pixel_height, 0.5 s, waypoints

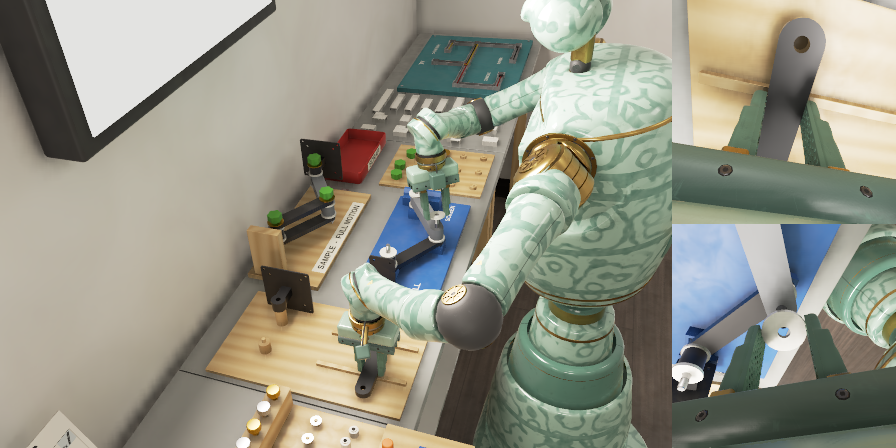R 162 903 1253, 8 98 -16, 97 -4 23, 37. L -13 997 873, 0 100 -1, -93 0 35, 32. Base. Camera 1018, -5 59 81, 100 8 0

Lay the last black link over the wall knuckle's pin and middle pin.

R435217097500500500463 L371366021500500500490 B500500500
